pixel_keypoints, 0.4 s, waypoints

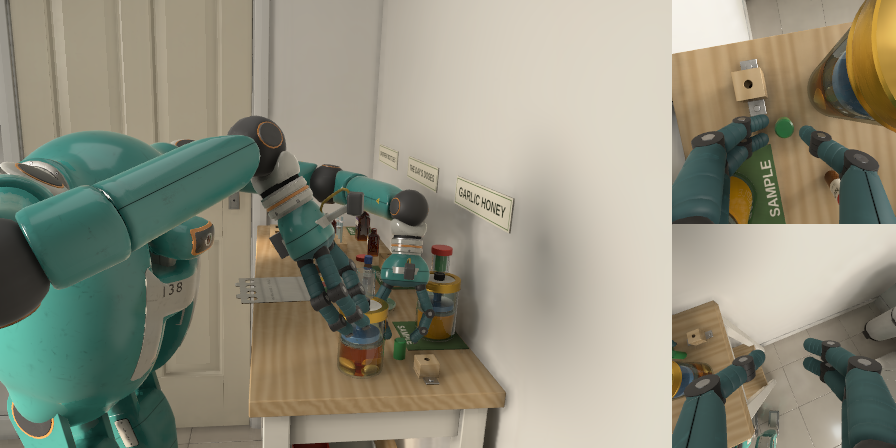R 25 107 638, 51 85 8, -21 22 -95, 42, tips 0 -30 146, 12 29 147, -12 29 146. L 122 203 971, -7 100 -7, -99 -7 8, 33, tips 0 26 146, 12 -24 147, -12 -24 147. Base. Camera 466, 4 -97 -23

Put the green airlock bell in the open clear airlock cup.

R469504500523613503514644496t500500500i500501500m500500500 L567577500553670500574673501t500493500i500506500m500507500 B500500500
